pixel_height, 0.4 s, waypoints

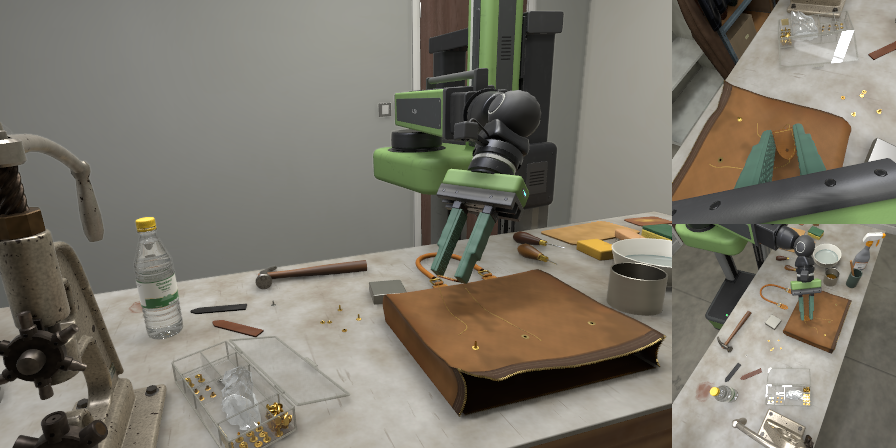R 144 232 555, -47 75 -46, -72 -3 69, 25. Camera 330, -2 28 96, 100 6 0

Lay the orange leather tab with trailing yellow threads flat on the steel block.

R394268070513503483494
